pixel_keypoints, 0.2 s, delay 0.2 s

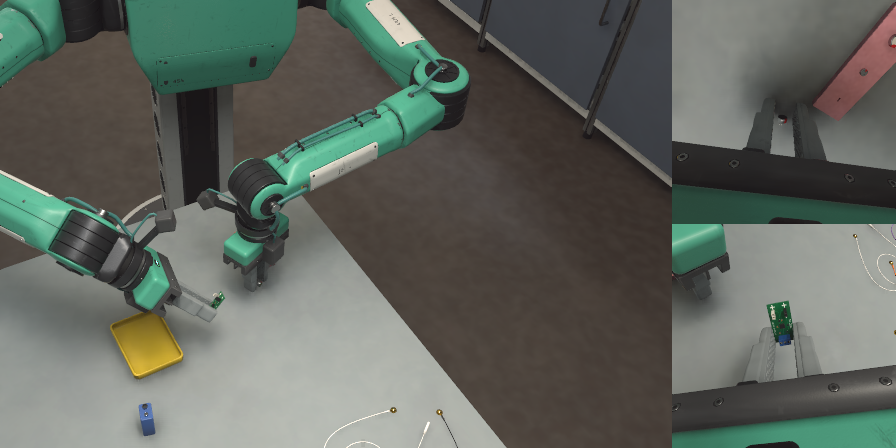R -197 126 1172, 69 49 54, 37 41 -84, 19. L -135 92 1319, -9 70 71, 58 -55 61, 19. Camera 1030, 9 -69 -71

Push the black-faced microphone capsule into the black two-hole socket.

R303570500367619493371629507 L421506500426571499413589501
